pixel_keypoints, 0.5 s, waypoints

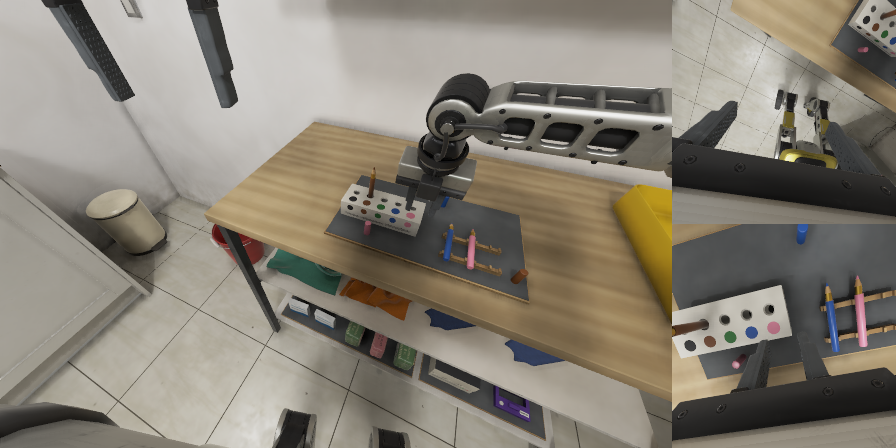R 170 -34 473, 9 53 85, 91 30 -28, 34. L -168 -137 241, 0 69 73, 99 11 -11, 110. Base. Camera 420, 0 -69 -73

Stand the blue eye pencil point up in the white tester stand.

R644414635605496510633508510 L242082501 B500500500
